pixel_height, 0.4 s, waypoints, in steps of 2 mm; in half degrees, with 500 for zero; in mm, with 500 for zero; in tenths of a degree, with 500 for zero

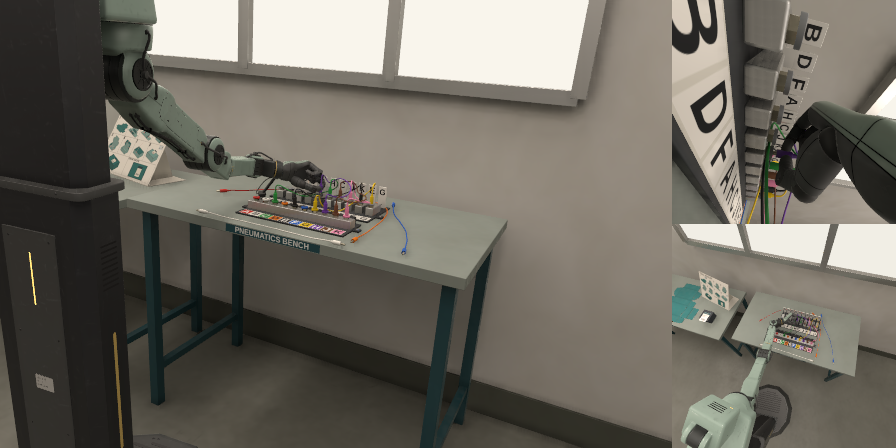R -14 474 1869, 88 37 -31, 40 -21 89, 0, tips 19 43 128, 25 66 130, 8 54 76, -13 51 67. Base. Camera 1400, 2 31 95, 100 -7 0

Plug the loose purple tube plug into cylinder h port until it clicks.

R322188463500500500506t504495500i499510500m500498509r500497513 B500500500
